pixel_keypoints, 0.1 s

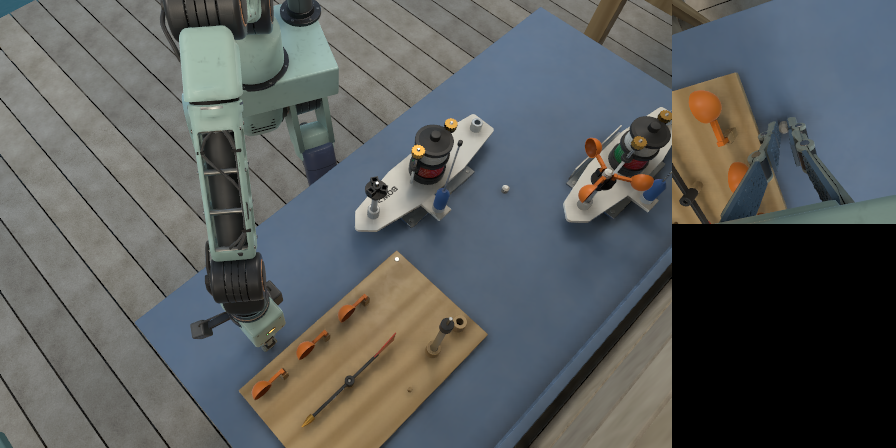R -132 205 998, 0 47 88, -68 -65 35, 13. Base. Camera 1004, 0 -47 -88

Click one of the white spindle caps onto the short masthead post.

R417632491429672494423660490 B500500500
